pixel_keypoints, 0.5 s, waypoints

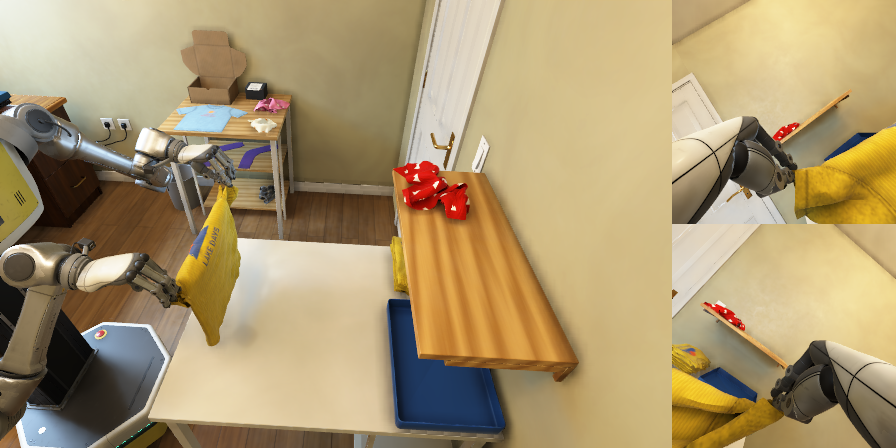R -326 134 702, 64 60 48, 77 -47 -44, 0, tips 17 43 134, 26 54 136, 5 53 136, -11 51 131. L -306 -119 1009, 63 67 39, -75 38 55, 0, tips 18 -47 133, 27 -57 136, 5 -43 131, -11 -51 131. Base. Camera 1697, 4 -75 -65

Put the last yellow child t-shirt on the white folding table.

R301592575349638570355633571t505540478i492475487m500488492 L365425551394471551398467551t505465480i491527486m500502497r500500500 B500500500
